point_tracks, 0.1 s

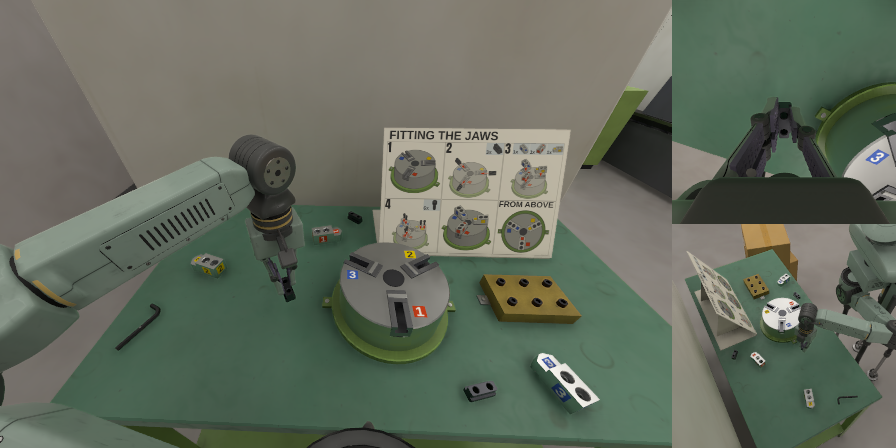R -102 109 505, 0 78 63, 91 -26 33, 14. Base. Camera 486, 0 -78 -63
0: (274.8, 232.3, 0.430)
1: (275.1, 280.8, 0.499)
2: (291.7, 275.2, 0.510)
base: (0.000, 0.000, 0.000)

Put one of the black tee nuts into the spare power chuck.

0: (298.3, 212.4, 0.442)
1: (299.2, 262.1, 0.512)
2: (307.5, 257.6, 0.522)
